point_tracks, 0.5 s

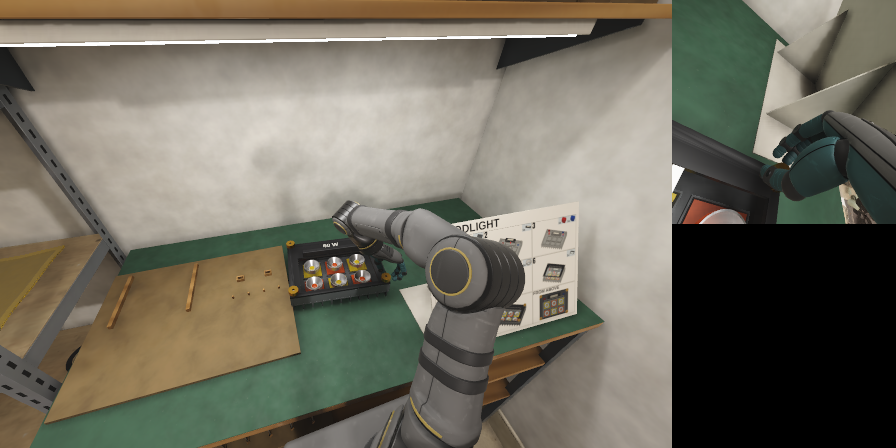R 139 136 705, 0 79 61, 99 9 -12, 16, tips 20 30 103, 18 58 106, 4 60 105. Base. Camera 619, 0 -79 -62
0: (391.7, 240.0, 0.631)
1: (379.3, 272.3, 0.707)
2: (392.7, 273.8, 0.703)
3: (0.020, 0.030, 0.103)
4: (0.018, 0.058, 0.106)
5: (0.004, 0.060, 0.105)
base: (0.000, 0.000, 0.000)

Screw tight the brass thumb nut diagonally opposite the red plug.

0: (390.3, 240.8, 0.630)
1: (373.6, 272.8, 0.707)
2: (395.8, 275.2, 0.700)
3: (0.013, 0.013, 0.104)
4: (0.018, 0.065, 0.106)
5: (0.004, 0.065, 0.105)
